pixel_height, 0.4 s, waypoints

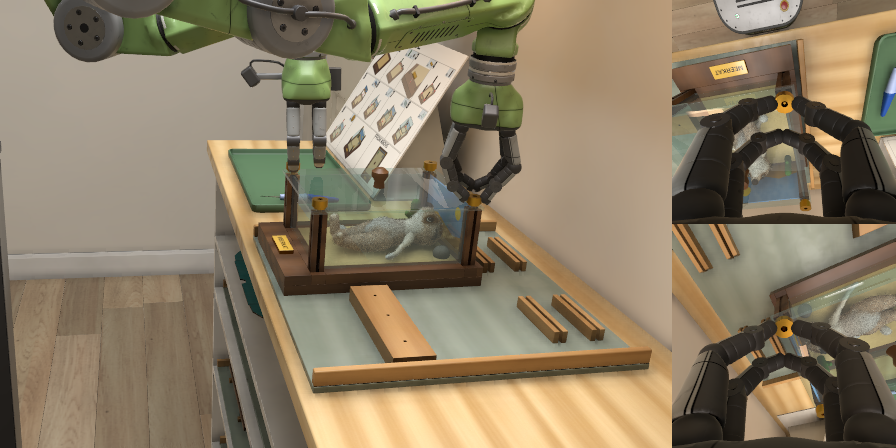R 211 316 1046, 0 100 5, -99 0 10, 13, tips 19 -14 146, 18 15 146, -18 5 142, -18 -5 142. L -22 316 1133, 5 100 0, -5 0 100, 13, tips 19 14 145, 18 -14 146, -18 -6 142, -18 4 142. Base. Camera 455, 2 34 94, 100 -7 0

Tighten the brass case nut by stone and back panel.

R482189140499578499487t499525487i500465479m500476485r500524485 L301161140500592500487t499471484i501542472m500531479r500469478 B500500500
